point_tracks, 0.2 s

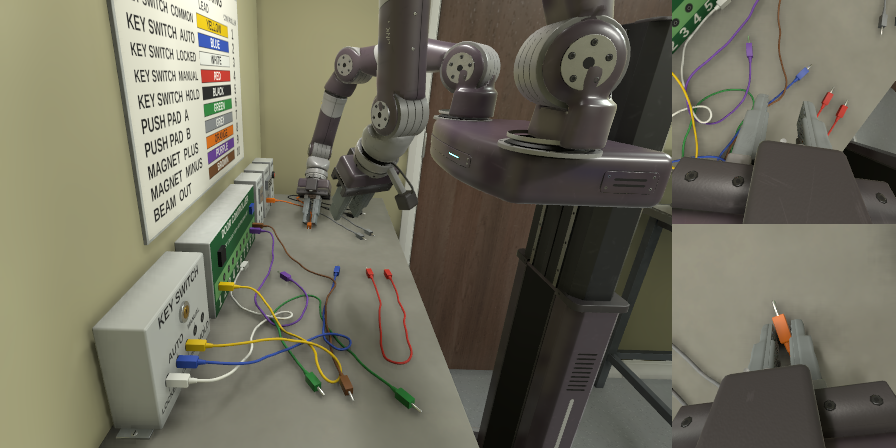R -77 -11 1132, -12 96 -25, -98 -8 17, 16. L 18 -27 706, -32 57 76, 87 -16 48, 31. Base. Camera 419, 4 -93 -36
0: (314.4, 181.2, 1.163)
1: (314.9, 219.6, 1.129)
2: (303.1, 218.7, 1.136)
10: (370.0, 163.3, 0.615)
11: (356.5, 206.2, 0.718)
12: (332.9, 210.1, 0.694)
base: (0.000, 0.000, 0.000)

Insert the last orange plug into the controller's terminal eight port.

0: (314.6, 181.2, 1.163)
1: (312.3, 219.5, 1.131)
2: (305.7, 218.9, 1.134)
10: (369.8, 163.4, 0.615)
11: (356.4, 206.3, 0.718)
12: (332.7, 210.1, 0.694)
